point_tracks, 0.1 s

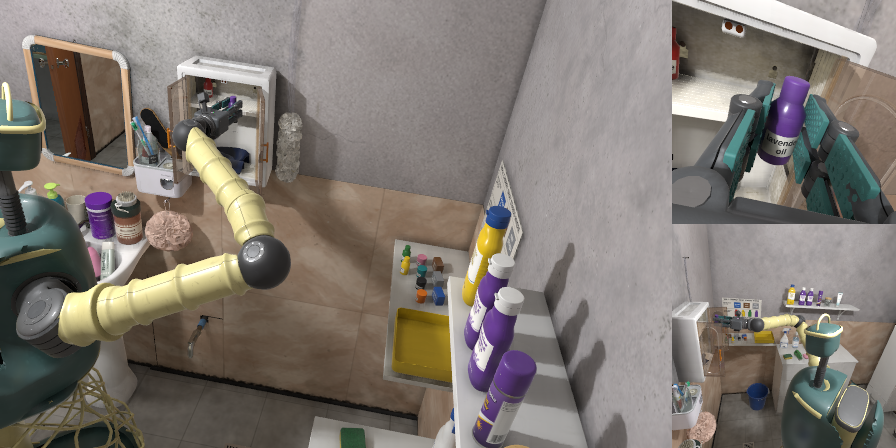R -313 -349 1593, 34 -49 80, 93 27 -23, 28. Base. Camera 2110, 11 -83 -55
0: (210.2, 120.9, 1.497)
1: (224.3, 105.7, 1.599)
2: (238.3, 109.2, 1.588)
base: (0.000, 0.000, 0.000)

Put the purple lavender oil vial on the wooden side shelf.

0: (209.6, 122.0, 1.492)
1: (224.7, 106.8, 1.592)
2: (237.0, 109.9, 1.583)
